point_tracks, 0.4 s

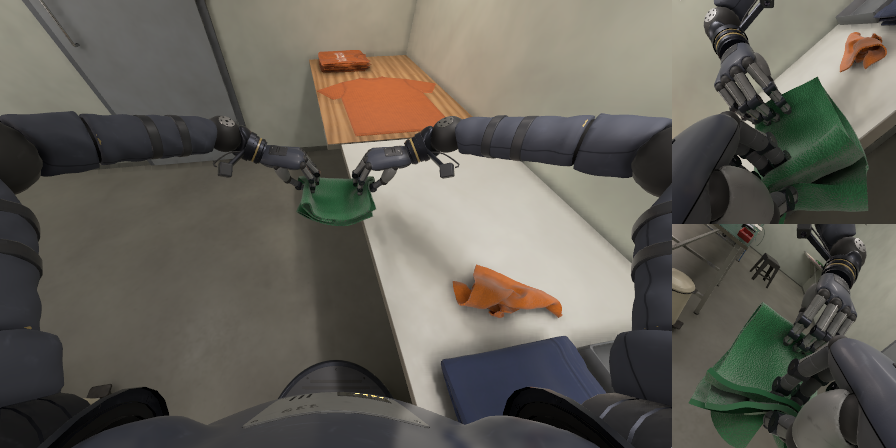R 75 -90 587, -36 58 73, -93 -22 -28, 3, tips 18 40 124, 24 58 126, 3 59 125, -13 52 122, -28 53 109. L -78 -93 592, 35 58 73, -94 22 28, 4, tips 14 -43 122, 22 -61 125, 4 -62 125, -13 -57 122, -27 -58 109. Base. Head 0 52. Camera 567, 0 -62 -78
0: (388.1, 151.2, 0.499)
1: (367.8, 189.8, 0.590)
2: (359.8, 187.5, 0.583)
3: (0.018, 0.040, 0.124)
4: (0.024, 0.058, 0.126)
5: (0.003, 0.059, 0.125)
6: (-0.013, 0.052, 0.122)
7: (-0.028, 0.053, 0.109)
10: (281.4, 150.5, 0.504)
11: (301.5, 188.9, 0.595)
12: (309.5, 186.5, 0.588)
13: (0.014, -0.043, 0.122)
14: (0.022, -0.061, 0.125)
15: (0.004, -0.062, 0.125)
16: (-0.013, -0.057, 0.122)
17: (-0.027, -0.058, 0.109)
base: (0.000, 0.000, 0.000)
head: (0.000, 0.901)

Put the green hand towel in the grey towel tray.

0: (388.9, 151.2, 0.498)
1: (368.0, 189.7, 0.589)
2: (361.0, 187.6, 0.583)
3: (0.020, 0.074, 0.106)
4: (0.019, 0.036, 0.116)
5: (0.005, 0.049, 0.121)
6: (-0.013, 0.051, 0.122)
7: (-0.027, 0.053, 0.109)
10: (282.2, 150.5, 0.503)
11: (302.7, 188.7, 0.594)
12: (309.5, 186.7, 0.588)
13: (0.020, -0.071, 0.107)
14: (0.020, -0.042, 0.117)
15: (0.004, -0.053, 0.121)
16: (-0.013, -0.056, 0.122)
base: (0.000, 0.000, -0.197)
